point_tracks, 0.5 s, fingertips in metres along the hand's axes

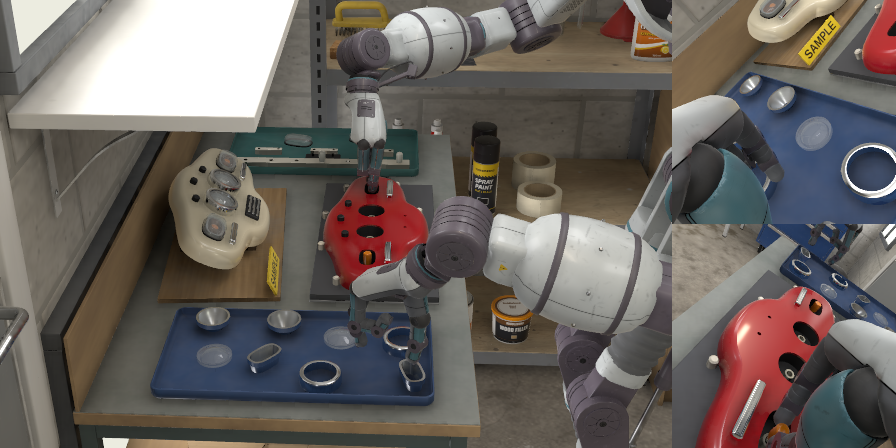R 70 -88 1956, 1 88 48, -6 48 -88, 0, tips 21 43 153, 24 72 155, 9 56 78. L 74 177 1467, 1 88 48, 88 22 -43, 41, tips 22 -16 153, 21 -100 155, 8 -54 93. Base. Camera 925, -1 -88 -48
0: (371.0, 122.2, 1.899)
1: (370.6, 176.2, 1.965)
2: (370.3, 180.7, 1.947)
3 thumb: (0.021, 0.043, 0.153)
4 index: (0.024, 0.072, 0.155)
5 middle: (0.009, 0.056, 0.078)
10: (386.0, 273.3, 1.410)
11: (403.8, 348.1, 1.454)
12: (366.8, 337.0, 1.480)
13 thumb: (0.022, -0.016, 0.153)
14 index: (0.021, -0.100, 0.155)
15 middle: (0.008, -0.054, 0.093)
base: (0.000, 0.000, 0.000)

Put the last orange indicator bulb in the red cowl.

0: (371.5, 124.5, 1.901)
1: (371.1, 178.4, 1.967)
2: (370.8, 182.9, 1.950)
3 thumb: (0.025, 0.055, 0.150)
4 index: (0.026, 0.060, 0.151)
10: (385.9, 273.4, 1.410)
11: (403.8, 348.2, 1.454)
12: (366.6, 337.1, 1.480)
13 thumb: (0.022, -0.015, 0.153)
15 middle: (0.008, -0.054, 0.094)
